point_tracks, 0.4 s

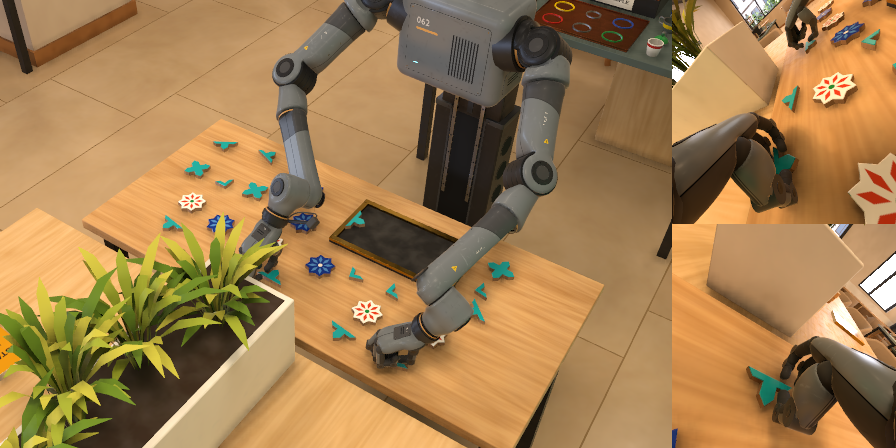R -177 121 1873, -3 74 67, -71 46 -53, 6, tips 17 31 108, 25 62 109, 6 43 75, -13 40 66. L 120 298 1694, -3 75 66, 100 8 -4, 13, tips 17 -26 108, 26 -67 109, 6 -44 75, -13 -40 67. Base. Camera 1364, 3 -74 -67
0: (259.3, 237.3, 1.792)
1: (265.2, 270.9, 1.880)
2: (257.1, 276.2, 1.867)
3: (0.017, 0.031, 0.108)
4: (0.025, 0.062, 0.109)
5: (0.006, 0.043, 0.075)
6: (-0.013, 0.040, 0.066)
10: (394.7, 323.7, 1.614)
11: (398.0, 361.0, 1.693)
12: (382.6, 359.7, 1.694)
13: (0.017, -0.026, 0.108)
14: (0.026, -0.067, 0.109)
15: (0.006, -0.044, 0.075)
16: (-0.013, -0.040, 0.067)
base: (0.000, 0.000, 0.000)

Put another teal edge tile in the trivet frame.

0: (259.2, 237.3, 1.792)
1: (264.3, 271.5, 1.879)
2: (258.0, 275.7, 1.868)
3: (0.017, 0.037, 0.108)
4: (0.025, 0.053, 0.109)
10: (394.7, 323.8, 1.614)
11: (396.1, 360.9, 1.693)
12: (384.4, 359.9, 1.694)
13: (0.017, -0.029, 0.108)
14: (0.026, -0.061, 0.109)
15: (0.006, -0.044, 0.076)
